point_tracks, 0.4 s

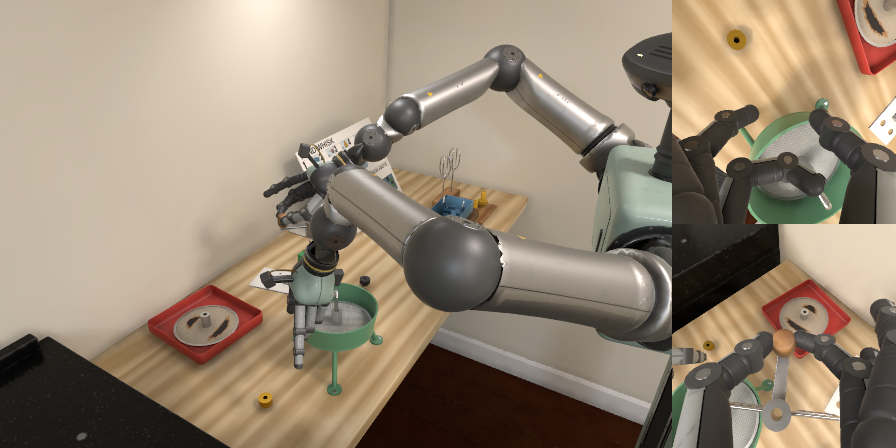R -105 -18 1062, -77 63 5, -33 -48 81, 14, tips 0 -17 144, 23 77 145, 0 15 146, -23 78 145. L -75 180 967, -30 75 59, -28 -66 70, 43, tips 0 31 145, 23 -105 127, 0 -29 146, -23 22 98. Camera 771, -1 -88 -47
0: (329.0, 177.4, 1.055)
1: (286.0, 218.2, 1.048)
2: (281.8, 210.6, 1.075)
3: (0.000, -0.017, 0.144)
4: (0.023, 0.077, 0.145)
5: (0.000, 0.015, 0.146)
6: (-0.023, 0.078, 0.145)
10: (312.7, 274.6, 0.896)
11: (291.2, 305.9, 0.989)
12: (298.7, 332.5, 0.944)
13: (0.000, 0.031, 0.145)
14: (0.023, -0.105, 0.127)
15: (0.000, -0.029, 0.146)
16: (-0.023, 0.022, 0.098)

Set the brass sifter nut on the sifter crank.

0: (343.0, 197.9, 1.010)
1: (301.7, 243.4, 0.994)
2: (297.0, 238.7, 1.009)
3: (0.000, 0.006, 0.133)
4: (0.023, 0.077, 0.146)
5: (0.000, -0.021, 0.124)
10: (274.0, 302.1, 0.894)
11: (258.9, 345.3, 0.968)
12: (284.5, 361.5, 0.938)
14: (0.023, -0.106, 0.126)
15: (0.000, -0.030, 0.146)
